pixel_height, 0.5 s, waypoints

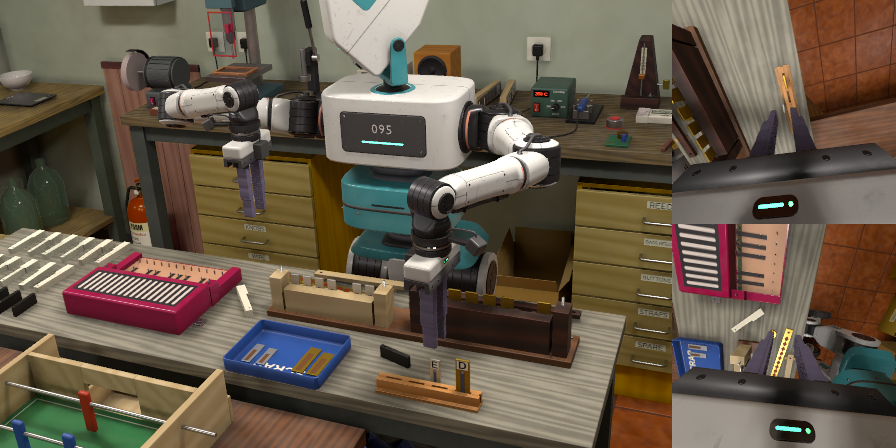R -238 723 1722, 0 100 0, 43 0 90, 37. L 112 785 1240, -1 100 -1, -50 -1 -86, 24. Base. Camera 906, -3 41 91, 100 8 0

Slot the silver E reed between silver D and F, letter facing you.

R254207182 L435359070500497500500 B500500500
